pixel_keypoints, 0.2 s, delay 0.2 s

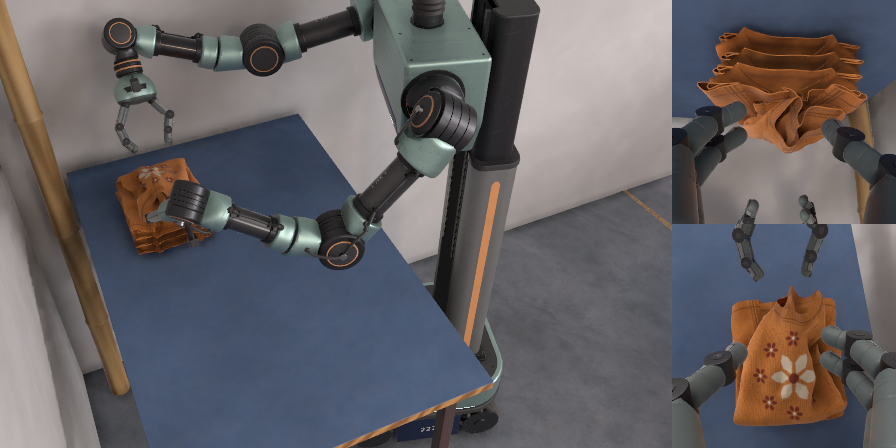R -411 -183 1647, 27 96 11, -91 29 -31, 59, tips 0 -39 145, 12 38 147, -12 38 147. L -346 -26 1606, -30 6 95, -91 29 -30, 61, tips 0 40 145, 12 -38 147, -12 -38 147. Base. Camera 1201, 0 -73 -68

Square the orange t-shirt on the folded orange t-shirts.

R299296500333367501296383499t500500500i500500500m500500500 L351482490325497490365479492t500500500i500500500m500500500 B500500500
